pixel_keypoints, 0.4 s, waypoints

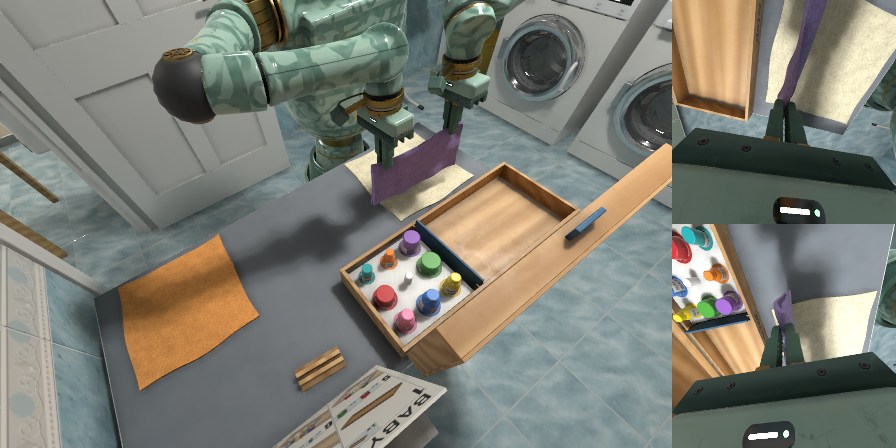R 101 -131 638, 14 64 76, -55 -59 59, 7. L 255 -216 686, 14 64 76, -55 -59 59, 5. Base. Camera 1422, -8 -58 -81

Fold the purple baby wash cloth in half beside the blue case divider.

R584319470586408467579402464 L658267475644351468652354472 B500500500
